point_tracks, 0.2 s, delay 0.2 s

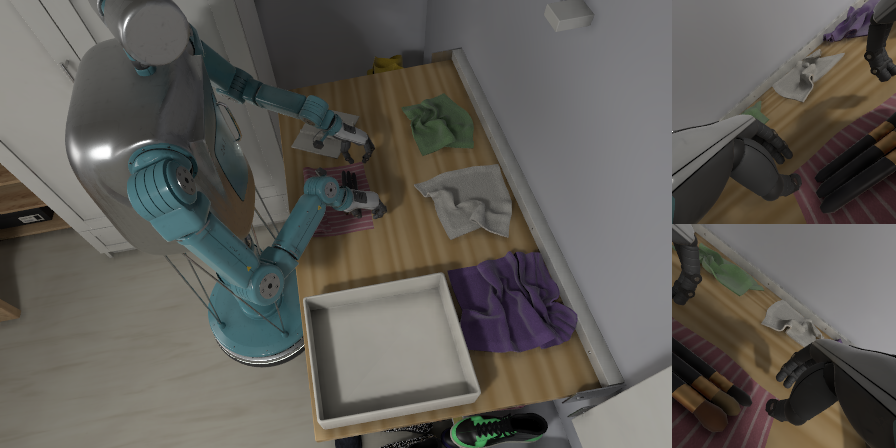R 89 -29 1307, 12 44 89, 99 -15 -6, 28, tips 15 26 124, 21 68 125, 4 69 125. L 68 -201 1415, 13 61 78, -99 15 5, 25, tips 15 -28 124, 21 -66 125, 4 -69 125. Base. Camera 1915, -11 -54 -84
0: (363.3, 192.0, 1.200)
1: (357.6, 214.1, 1.308)
2: (374.2, 211.6, 1.305)
3: (0.015, 0.026, 0.124)
4: (0.021, 0.068, 0.125)
5: (0.004, 0.069, 0.125)
10: (352.9, 128.5, 1.321)
11: (349.6, 159.4, 1.416)
12: (363.9, 157.2, 1.414)
13: (0.015, -0.028, 0.124)
14: (0.021, -0.066, 0.125)
15: (0.004, -0.069, 0.125)
base: (0.000, 0.000, 0.000)

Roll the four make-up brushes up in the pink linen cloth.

0: (363.1, 191.5, 1.212)
1: (357.9, 213.4, 1.321)
2: (374.2, 210.8, 1.318)
10: (351.7, 127.3, 1.342)
11: (348.9, 158.1, 1.437)
12: (364.1, 155.6, 1.434)
13: (0.015, -0.025, 0.125)
14: (0.021, -0.069, 0.126)
15: (0.004, -0.068, 0.125)
